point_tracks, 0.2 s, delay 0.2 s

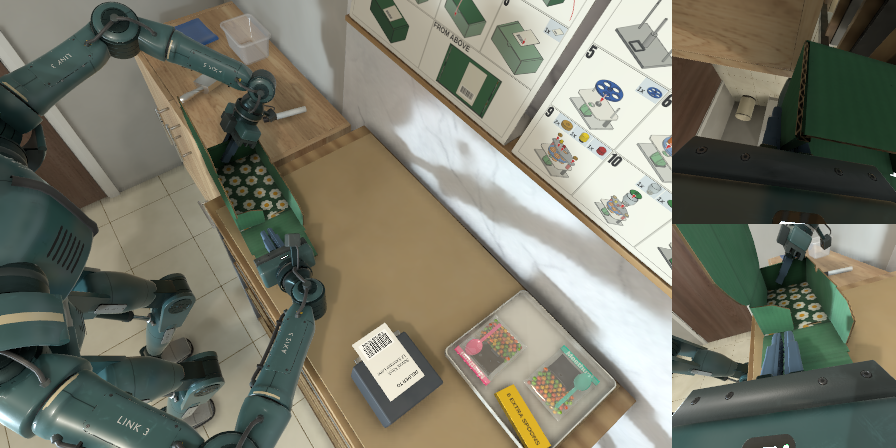R -148 26 870, -47 -54 70, 87 -41 28, 4. L -283 -175 1013, -55 67 50, 50 74 -45, 9. Base. Camera 815, 2 -53 -85
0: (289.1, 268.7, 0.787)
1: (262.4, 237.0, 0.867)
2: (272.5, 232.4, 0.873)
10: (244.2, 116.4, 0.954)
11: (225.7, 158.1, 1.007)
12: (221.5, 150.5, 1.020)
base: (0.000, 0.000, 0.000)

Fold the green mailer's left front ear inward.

0: (333.4, 256.3, 0.800)
1: (304.7, 229.7, 0.888)
2: (312.8, 225.9, 0.893)
10: (244.2, 116.5, 0.954)
11: (225.1, 156.9, 1.009)
12: (222.2, 151.6, 1.018)
